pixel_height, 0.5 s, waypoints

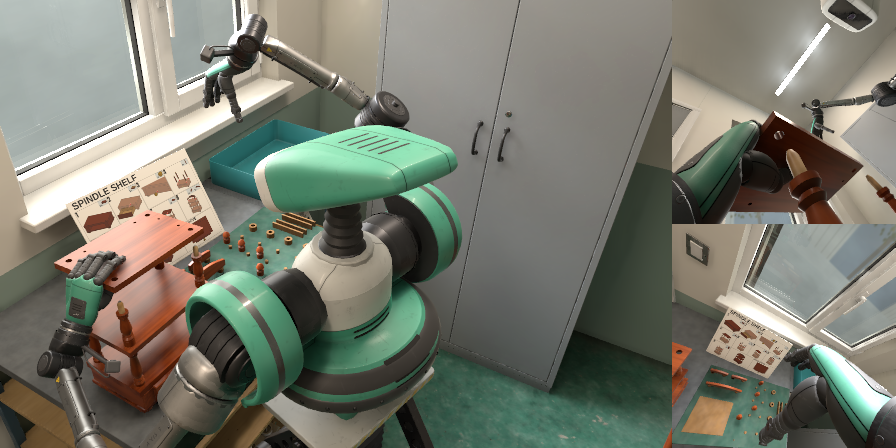R -245 542 1239, 0 100 0, -72 0 70, 96, tips 15 -12 123, 21 106 124, 4 106 125, -13 107 122, -28 104 102. L -422 746 914, 31 -9 95, -7 99 12, 8, tips 20 -36 124, 22 -60 125, 3 -59 123, -12 -58 120, -27 -60 109. Base. Camera 1112, 2 57 82, 100 -3 0

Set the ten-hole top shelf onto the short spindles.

R222109570 L121270354508504503492t498479492i499513495m500503499r500500500l501501499 B500500500
